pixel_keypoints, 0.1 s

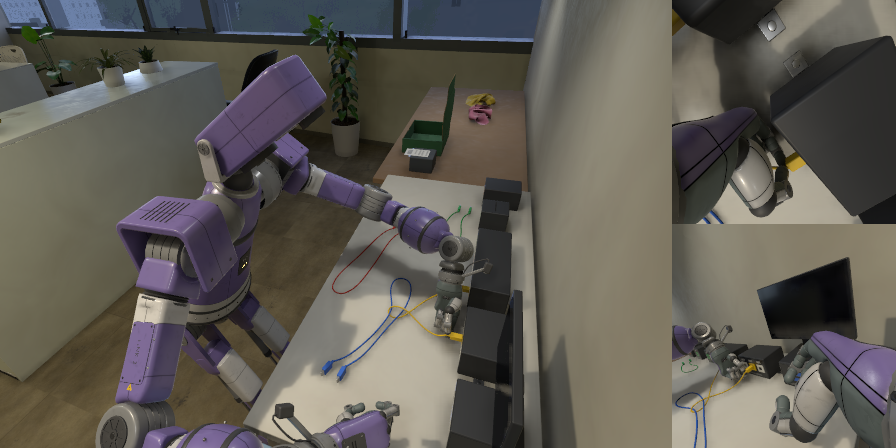R 66 335 702, 22 4 97, 96 -18 -21, 9, tips 17 30 107, 18 64 108, 6 44 74, -10 40 67. L 275 281 943, -33 77 -54, -17 -62 -77, 0, tips 15 -38 106, 19 -53 109, 7 -45 62, -10 -43 56. Base. Camera 817, -6 -82 -57

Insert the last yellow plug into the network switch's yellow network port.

R525818500526770501544768499t500500500i500500500m500500500r500500500 L620604497613664493613670500t505481487i505519485r500500500 B500500500
